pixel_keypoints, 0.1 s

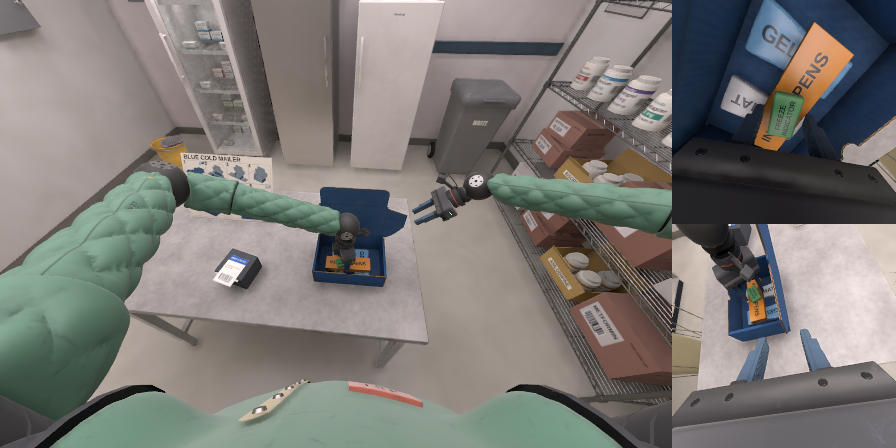R 292 -29 803, -71 43 56, 9 -74 67, 45. L 32 144 880, 0 66 75, 25 73 -64, 55. Base. Head 0 49. Camera 812, 0 -65 -76

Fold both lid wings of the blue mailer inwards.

R613462500581497500578477500 L508526501 B500500500 E501500
